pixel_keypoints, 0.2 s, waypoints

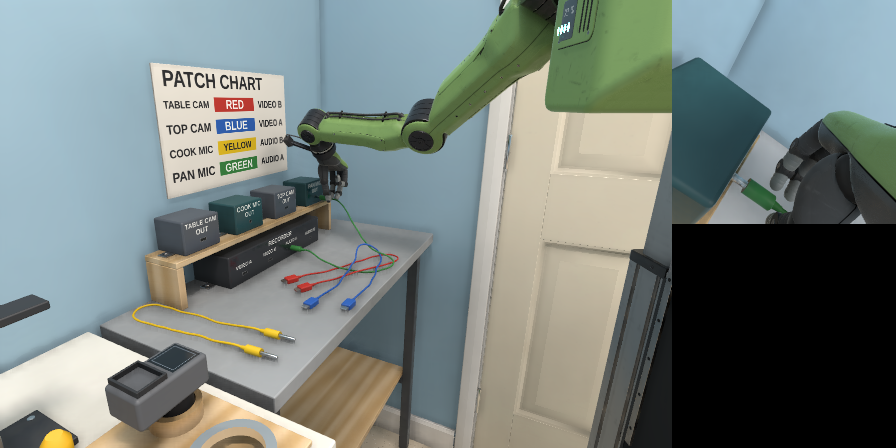R -13 -79 1117, 2 96 26, 47 -24 85, 18, tips 14 30 124, 24 64 125, 6 63 125, -10 42 62. Base. Camera 1174, -1 -96 -29

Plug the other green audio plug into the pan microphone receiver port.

R496394491495460497500457491t501504500i500497500m500497500r500498504 B500500500
